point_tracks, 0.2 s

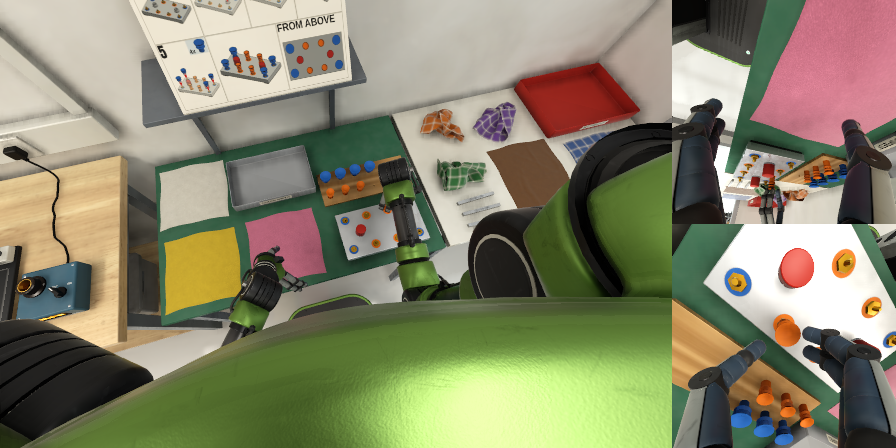R 181 -81 937, 0 48 88, -42 80 -43, 40, tips 0 -29 146, 12 28 147, -12 28 146. L -149 137 856, 28 15 95, -58 -76 29, 126, tips 0 75 145, 12 -74 147, -12 -74 147. Base. Head -15 69. Camera 1730, 0 -36 -93
0: (394.4, 178.0, 0.832)
1: (390.4, 193.1, 0.950)
2: (384.6, 206.3, 0.924)
3: (0.000, -0.029, 0.146)
4: (0.012, 0.028, 0.147)
5: (-0.012, 0.028, 0.146)
10: (268.1, 266.3, 0.743)
11: (275.8, 248.1, 0.878)
12: (300.2, 285.6, 0.835)
13: (0.000, 0.075, 0.145)
14: (0.012, -0.074, 0.147)
15: (-0.012, -0.074, 0.147)
base: (0.000, 0.000, 0.000)
head: (-0.260, 1.199)

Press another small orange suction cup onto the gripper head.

0: (388.0, 169.9, 0.825)
1: (384.3, 185.7, 0.944)
2: (378.9, 199.2, 0.918)
3: (0.000, -0.029, 0.145)
10: (268.1, 266.3, 0.743)
11: (275.8, 248.0, 0.878)
12: (300.1, 285.6, 0.835)
